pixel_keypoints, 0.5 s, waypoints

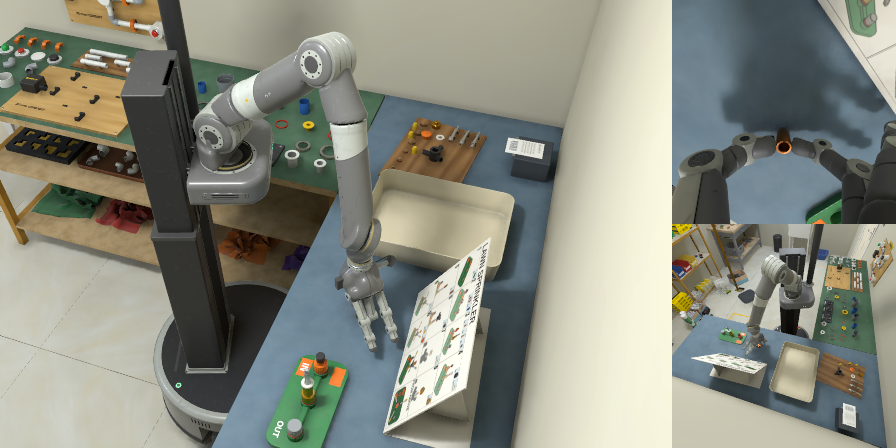R 60 223 1734, 2 73 69, 45 61 -65, 16, tips 0 -21 159, 30 124 157, 0 18 161, -30 125 157. Base. Camera 1413, 0 -70 -71

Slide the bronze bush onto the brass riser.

R523579497521621494525629500t500505496i500488509m500490495r500488510 B500500500
